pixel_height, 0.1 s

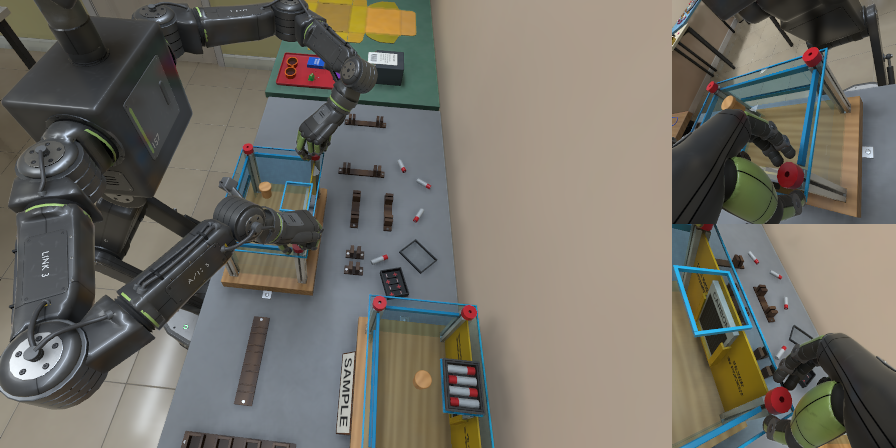R -65 680 395, 0 100 -1, 83 1 56, 34, tips 14 22 124, 24 71 125, 6 71 125, -10 41 62, -22 39 56. L -36 675 673, 0 100 0, 87 0 49, 33, tips 15 -23 124, 24 -71 126, 6 -71 125, -10 -40 66, -21 -39 60. Base. Camera 892, 2 83 55, 100 -3 0

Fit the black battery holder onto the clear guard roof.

R297243213500500500499t501501500i500500500m500500500r500498503l501500504 L314149216500500500501t501501500i500500500m499499500r500500500l500500500 B500500500
